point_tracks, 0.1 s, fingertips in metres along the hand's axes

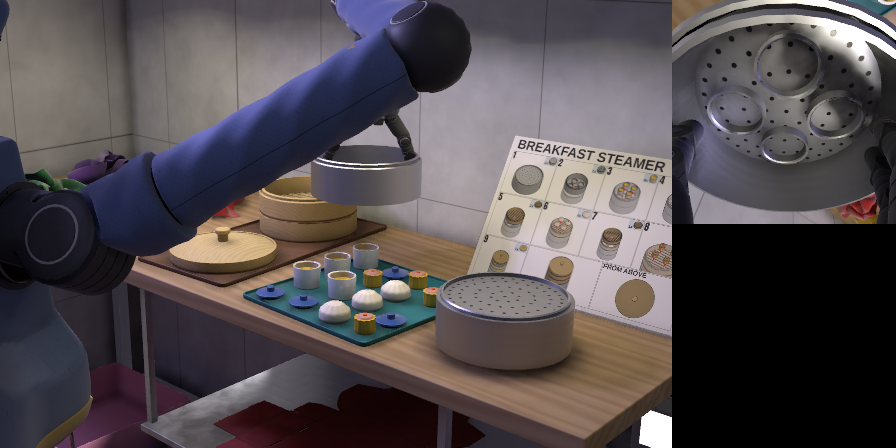R 62 -123 1909, -4 81 59, -99 3 -10, 152, tips 0 -86 179, 15 89 179, -15 89 179. Base. Camera 1455, 0 -96 -28
0: (369.8, 107.4, 1.838)
1: (409.4, 159.8, 1.917)
2: (322.9, 161.6, 1.900)
3 thumb: (0.000, -0.086, 0.179)
4 index: (0.015, 0.089, 0.179)
5 middle: (-0.015, 0.089, 0.179)
base: (0.000, 0.000, 0.000)

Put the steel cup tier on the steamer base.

0: (384.7, 113.9, 1.795)
1: (424.3, 167.5, 1.875)
2: (336.0, 169.4, 1.856)
3 thumb: (0.000, -0.107, 0.169)
4 index: (0.015, 0.107, 0.170)
5 middle: (-0.015, 0.104, 0.171)
